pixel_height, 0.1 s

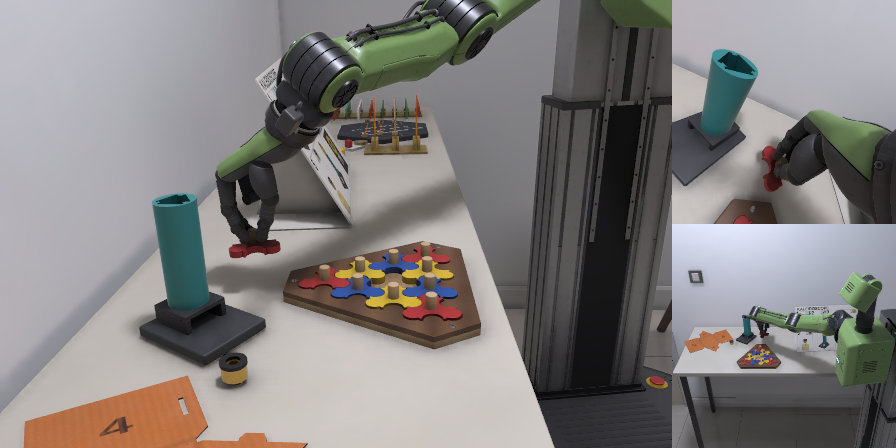R -116 264 699, 2 100 2, -92 1 40, 5, tips 15 36 124, 24 55 126, 6 57 125, -10 43 57. Base. Camera 344, -1 35 94, 100 4 0

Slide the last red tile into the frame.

R269229082503503500495t502507498i499496499m500497498r500500500 B500500500
